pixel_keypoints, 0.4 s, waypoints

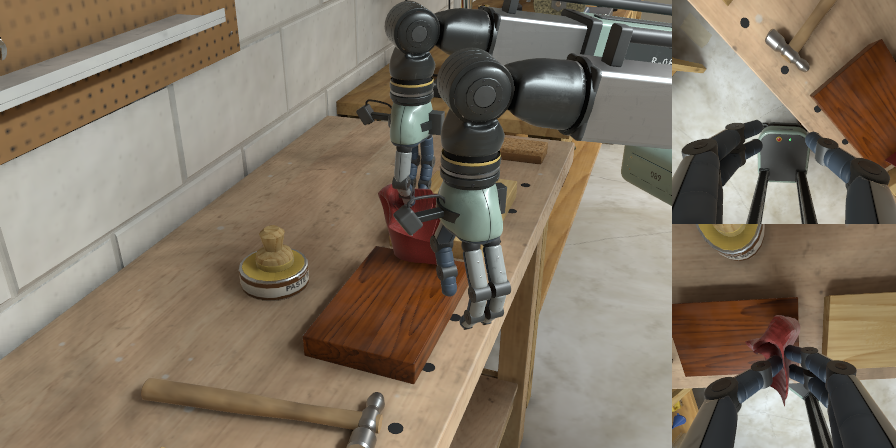R 112 -44 1053, 5 88 48, 42 -45 78, 1, tips 0 -10 145, 12 8 147, -12 10 146. L 142 83 795, 4 88 47, -34 -43 84, 46, tips 0 32 146, 12 -31 147, -12 -31 147. Camera 615, -5 -88 -47

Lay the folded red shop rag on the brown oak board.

R565421503554546472559542471t500513494i500488495m500491497 L630466500610586502641635497t500500500i500500500m500501500
